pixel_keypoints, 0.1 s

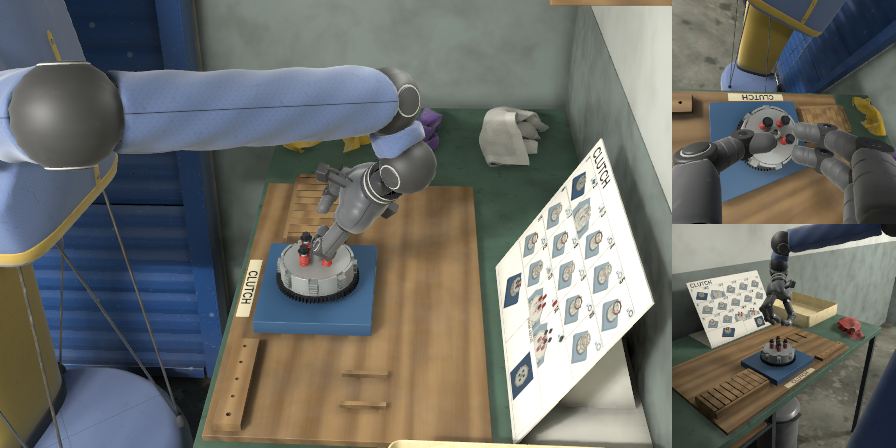R -16 0 1505, -43 30 85, 34 -82 46, 18, tips 0 -21 158, 15 19 160, -15 20 160. Base. Camera 1805, -3 -83 -56

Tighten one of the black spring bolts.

R522459499485514498494481500t500499500i500500500m500500500 B500500500
